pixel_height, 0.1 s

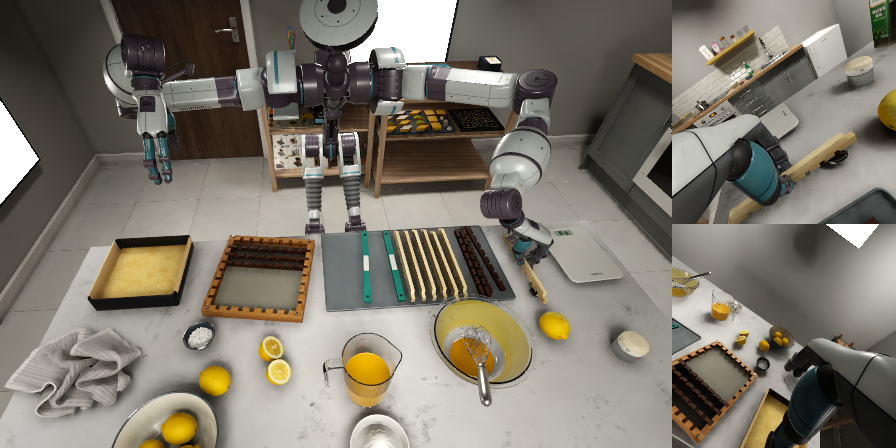R -422 550 802, -1 100 -1, 10 0 -99, 119, tips 21 -14 152, 30 130 154, 6 130 155. L 579 872 746, 8 100 0, -100 8 -5, 5, tips 22 -46 152, 29 -71 154, 6 -71 155. Base. Camera 913, 0 70 72, 100 0 0

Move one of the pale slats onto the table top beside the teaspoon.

R169159364i500500500m500500500 L524259039500500500495t500491497i500507497m500504498 B500500500
